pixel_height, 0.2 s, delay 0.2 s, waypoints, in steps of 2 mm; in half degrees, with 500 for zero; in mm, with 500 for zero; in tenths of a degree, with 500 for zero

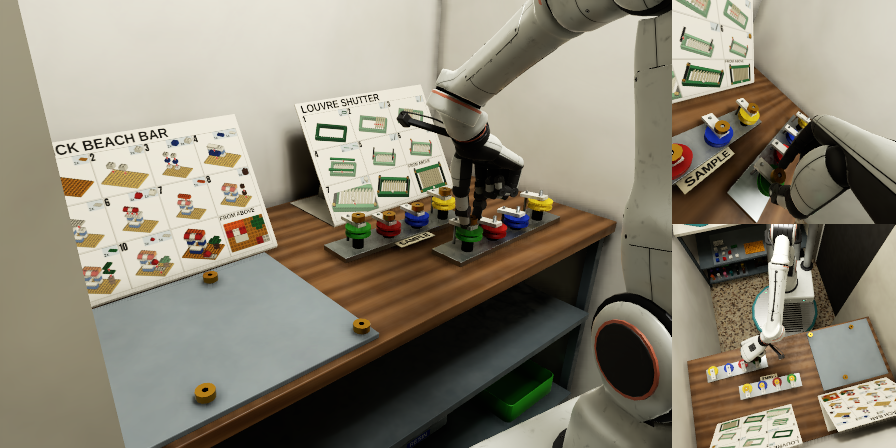R 270 416 964, 1 100 1, 66 -1 75, 14, tips 22 40 176, 22 89 178, 10 63 99, -14 59 88, -31 58 80. Base. Camera 1330, 0 41 91, 100 1 0

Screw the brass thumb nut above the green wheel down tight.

R471213457500500500491t481507500i518494500m500500499r500500499l500500500 B500500500
